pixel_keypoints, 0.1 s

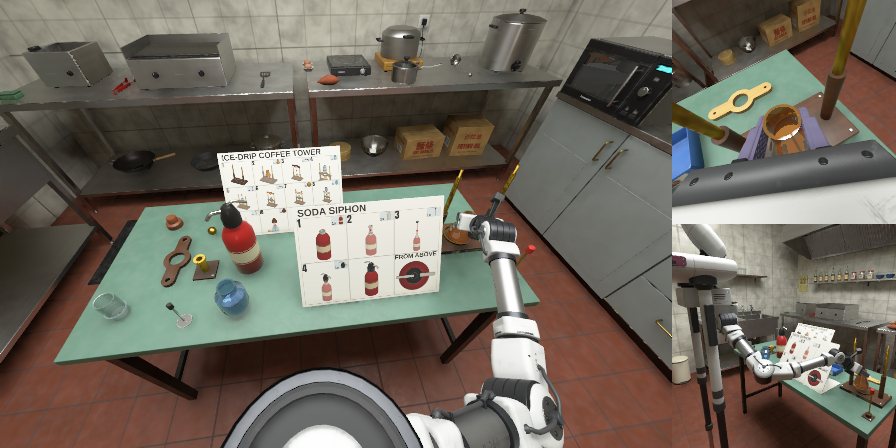R 432 -20 832, 18 -21 96, 98 15 -15, 42. Base. Head -7 46. Camera 1475, 0 -70 -72

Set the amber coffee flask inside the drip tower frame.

R641496529621483524637486525 E499500
